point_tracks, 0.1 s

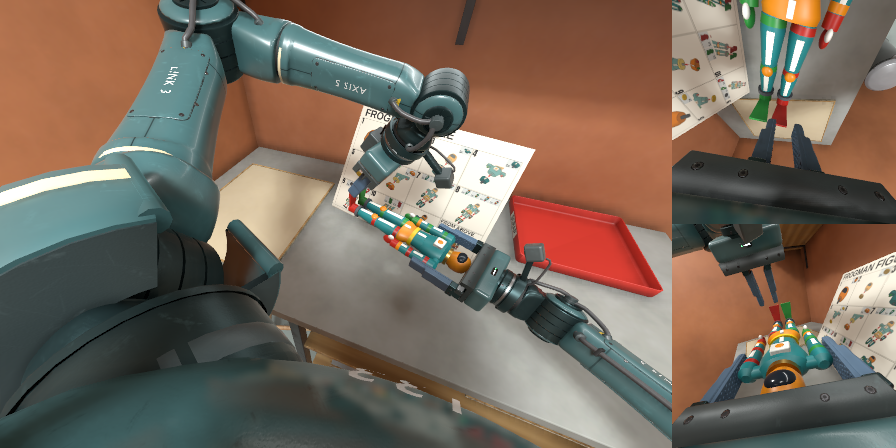R 179 42 489, -75 -50 43, 66 -53 54, 102. L 47 -72 494, -39 36 85, -65 54 -53, 23. Base. Head 47 44. Camera 526, 0 -72 -69
0: (494.6, 283.1, 0.438)
1: (414.1, 265.0, 0.456)
2: (443.8, 227.8, 0.522)
10: (396.8, 146.7, 0.393)
11: (352.5, 190.5, 0.483)
12: (366.1, 180.0, 0.506)
base: (0.000, 0.000, 0.000)
head: (0.819, 0.767)

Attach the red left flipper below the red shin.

0: (494.5, 283.1, 0.438)
1: (415.4, 263.1, 0.459)
2: (442.7, 229.0, 0.519)
10: (378.6, 127.3, 0.393)
11: (342.9, 180.8, 0.481)
12: (357.0, 171.0, 0.504)
